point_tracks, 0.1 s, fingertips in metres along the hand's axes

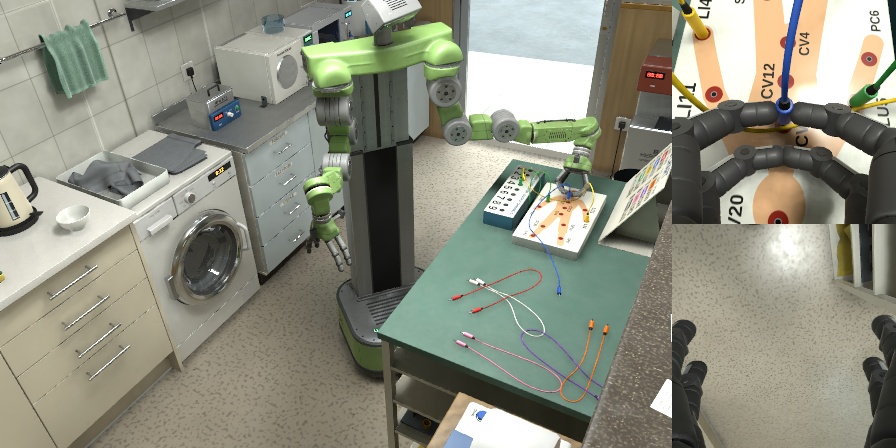R -25 103 1945, 12 80 60, 70 36 -61, 126, tips 18 -74 147, 18 74 147, -18 74 147, -18 -74 147. L 847 -100 2184, -27 96 -1, -85 -23 47, 6, tips 18 11 131, 18 -11 131, -18 -6 131, -18 5 131. Base. Camera 2111, -9 -81 -57
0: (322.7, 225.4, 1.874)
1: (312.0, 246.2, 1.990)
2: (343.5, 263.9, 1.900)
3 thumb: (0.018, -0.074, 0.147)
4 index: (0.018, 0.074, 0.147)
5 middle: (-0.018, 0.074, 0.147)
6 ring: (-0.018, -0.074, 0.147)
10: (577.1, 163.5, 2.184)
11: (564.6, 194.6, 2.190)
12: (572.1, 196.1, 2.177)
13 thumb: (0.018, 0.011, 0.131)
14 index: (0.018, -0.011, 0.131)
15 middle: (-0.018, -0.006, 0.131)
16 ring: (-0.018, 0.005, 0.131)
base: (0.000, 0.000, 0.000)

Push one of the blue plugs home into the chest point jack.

0: (322.6, 225.4, 1.874)
1: (312.0, 246.3, 1.990)
2: (343.5, 263.9, 1.900)
10: (577.2, 163.5, 2.185)
11: (565.5, 194.7, 2.189)
12: (571.2, 195.9, 2.180)
13 thumb: (0.018, 0.008, 0.129)
14 index: (0.018, -0.006, 0.128)
15 middle: (-0.018, 0.000, 0.128)
16 ring: (-0.018, 0.000, 0.128)
